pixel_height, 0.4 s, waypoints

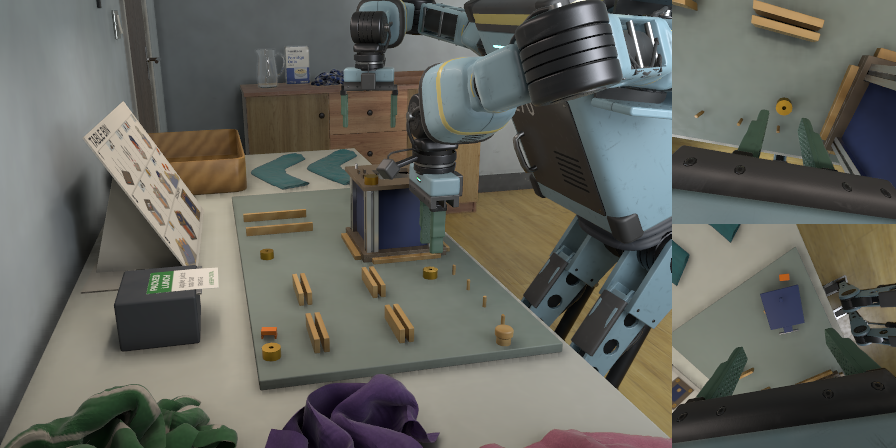R 71 252 1467, -1 100 -1, 99 1 -11, 98. L 150 369 989, 0 100 0, -19 0 98, 38. Base. Camera 449, -1 32 95, 100 2 0

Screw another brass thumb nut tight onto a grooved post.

R368121197 L429268030499499500500 B500500500
